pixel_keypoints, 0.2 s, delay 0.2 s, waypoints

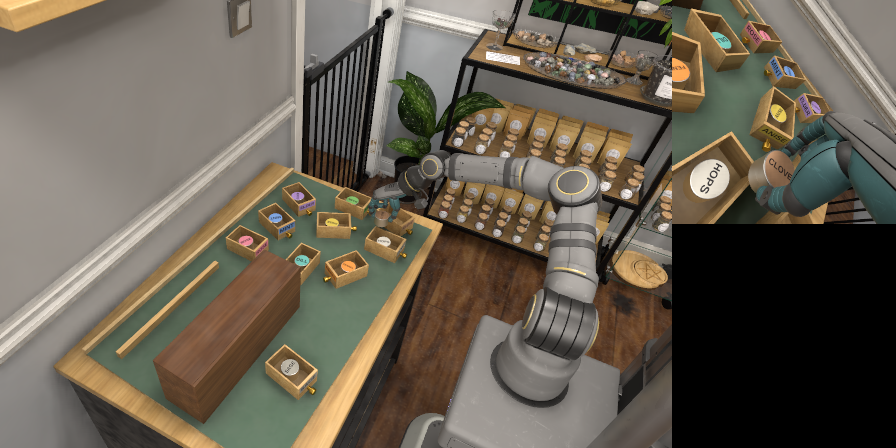R 121 -20 1290, -6 74 67, -94 -27 20, 20, tips 13 17 104, 12 61 105, 6 38 53. Base. Camera 939, 7 -73 -68

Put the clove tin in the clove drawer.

R566415542564470541554466539t501514497i501486497m500500500 B500500500
